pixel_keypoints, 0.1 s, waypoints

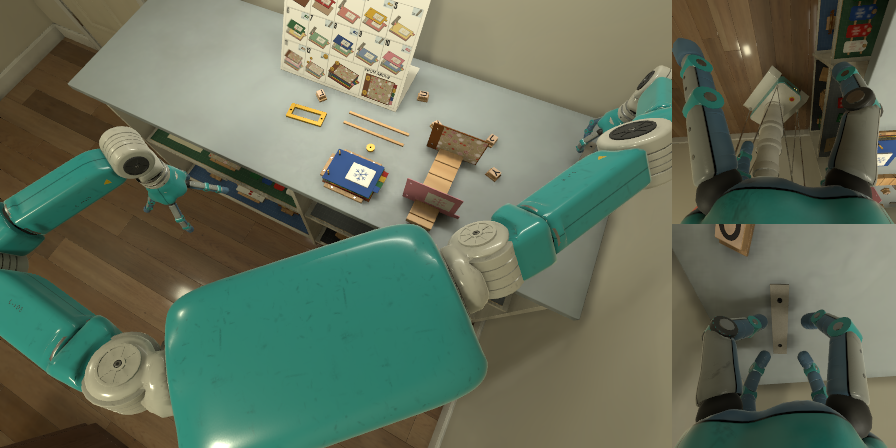R 696 -209 880, 7 35 93, -18 -92 36, 52, tips 0 -33 123, 33 0 123, 0 33 123, -33 0 123. L -352 -52 775, 7 34 94, -22 -91 35, 124, tips 0 69 123, 92 0 112, 0 -68 123, -96 0 109. Base. Camera 845, -6 -34 -94

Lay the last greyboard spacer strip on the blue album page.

R789342504761403502748366505t500500500i500500500m500500500r500500500 L323431501350429499354505502t500500500i504500496m500500500r500500500 B500500500
